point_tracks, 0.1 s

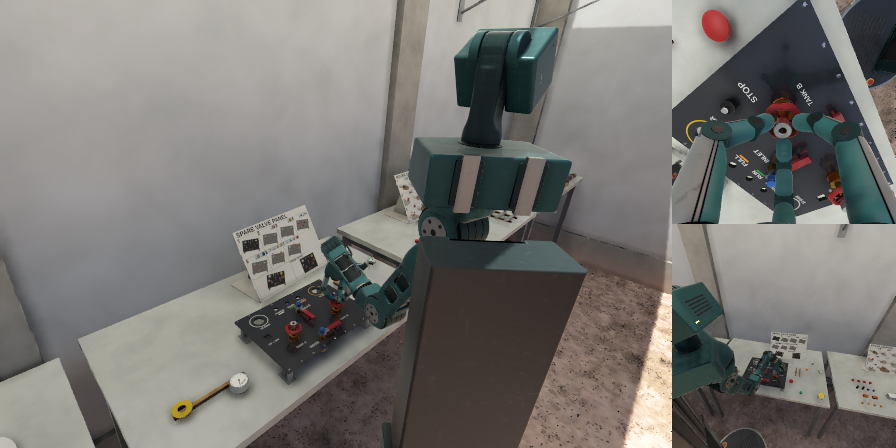R 6 259 1276, -4 91 42, -33 39 -86, 25, tips 0 -21 152, 17 10 152, -18 10 152. Base. Camera 899, 4 -91 -42
0: (338.0, 266.8, 1.226)
1: (338.6, 292.1, 1.295)
2: (334.5, 299.1, 1.257)
3: (0.000, -0.021, 0.152)
4: (0.017, 0.010, 0.152)
5: (-0.018, 0.010, 0.152)
base: (0.000, 0.000, 0.000)

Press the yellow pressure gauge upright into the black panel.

0: (338.1, 260.4, 1.216)
1: (338.7, 286.0, 1.286)
2: (334.5, 293.1, 1.247)
4: (0.018, 0.010, 0.152)
